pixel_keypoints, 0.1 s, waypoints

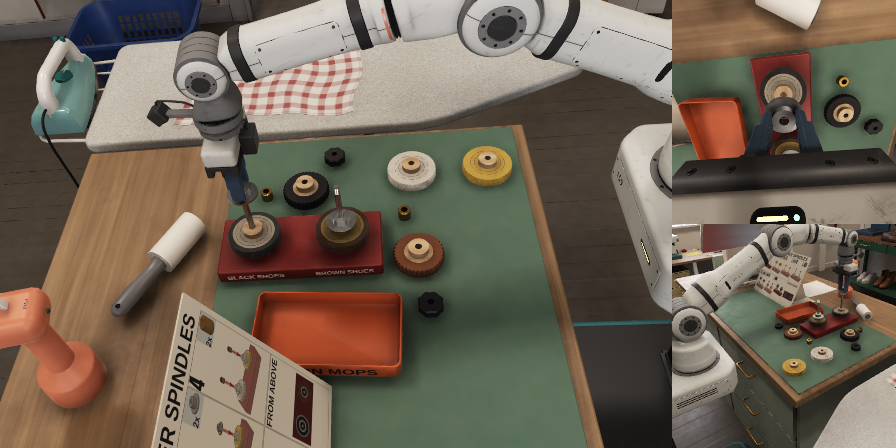R -150 -61 1016, 9 64 77, 3 -77 64, 27. Base. Camera 903, -10 -64 -76

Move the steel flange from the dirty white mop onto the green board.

R403306494419404503420391486 B499500500
